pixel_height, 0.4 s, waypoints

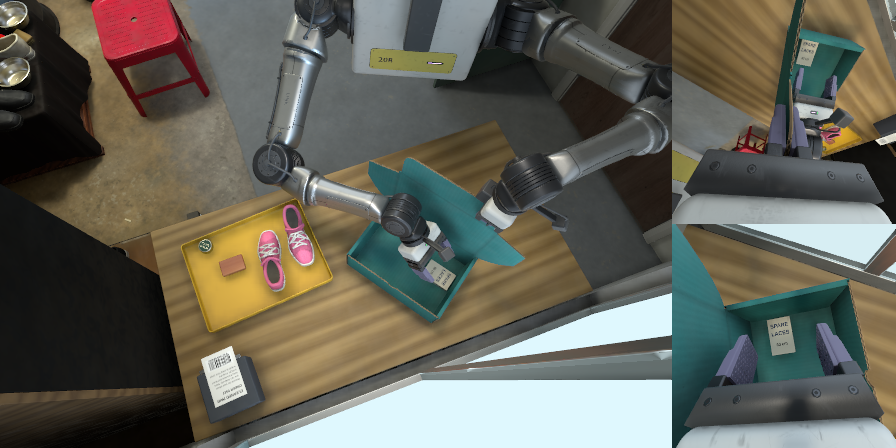R 223 985 263, 54 72 -43, -62 0 -79, 73. L 294 800 313, -8 100 6, -59 0 -81, 2. Base. Camera 1111, -1 94 35, 100 2 0

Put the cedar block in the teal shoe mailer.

R373259123501517501503 L487214311500500500498 B500500500
